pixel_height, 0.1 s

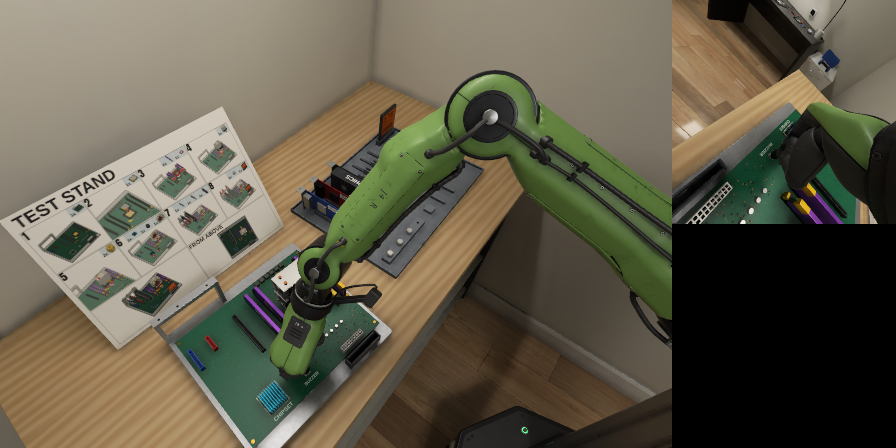R -59 675 233, -2 99 10, -49 7 -87, 0, tips 21 44 80, 17 48 125, 7 43 75, -10 40 66. Base. Camera 730, 0 78 63, 100 0 0

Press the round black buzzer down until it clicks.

R303365052502500500500t500500500i500499500m500500500r500500500 B500500500
